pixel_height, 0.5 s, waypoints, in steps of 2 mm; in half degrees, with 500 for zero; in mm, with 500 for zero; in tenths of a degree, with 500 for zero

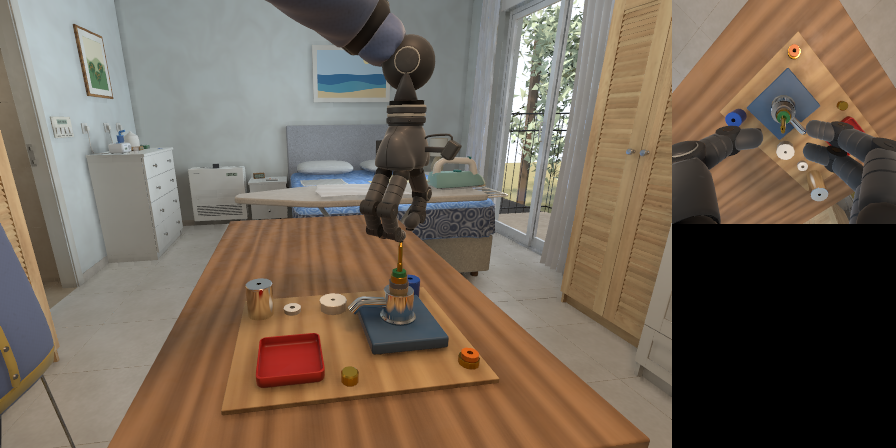R 108 184 562, 0 100 0, -62 0 -79, 48, tips 0 -36 158, 15 35 160, -15 35 160. Base. Camera 1197, 0 28 96, 100 1 0

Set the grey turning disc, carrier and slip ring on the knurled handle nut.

R397285457500500500492t500503500i500497500m500497500 B500500500
